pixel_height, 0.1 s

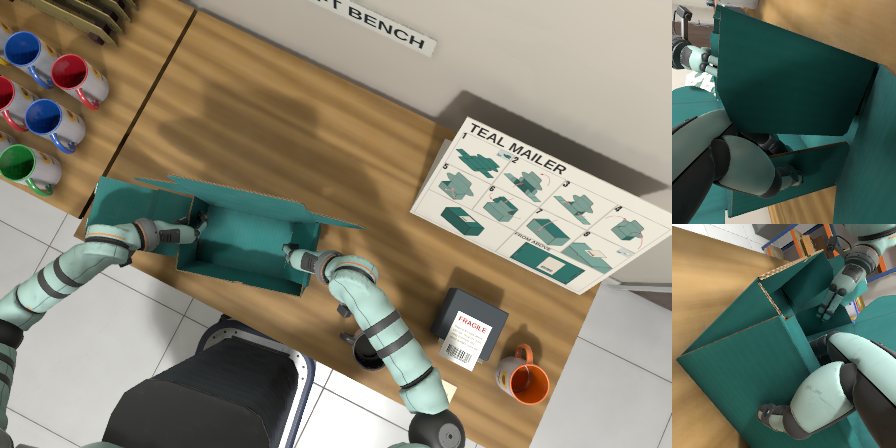R -71 1021 46, 2 96 27, -98 -3 20, 31, tips 14 22 104, 17 66 105, 3 66 104. L -312 1027 125, 16 78 60, -96 -1 27, 0, tips 12 -35 104, 18 -44 105, 4 -44 105. Base. Camera 1090, -1 99 11, 100 1 0

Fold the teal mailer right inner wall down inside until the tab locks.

R307252063501500508485t503531485i500475494m501486497 L197215059499500501500t507464478i498521488m501516490 B500500500
